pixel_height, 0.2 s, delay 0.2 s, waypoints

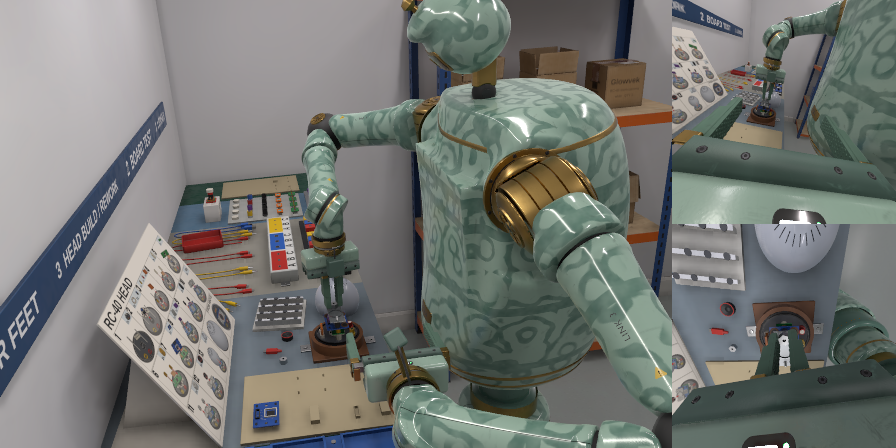R -49 624 1120, 0 100 1, 95 0 31, 14. L 47 510 790, -13 1 99, 99 0 13, 110. Base. Camera 718, -3 37 93, 100 7 0

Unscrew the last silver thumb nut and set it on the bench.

R333300093500389500496 L389336208500501500500 B500500500
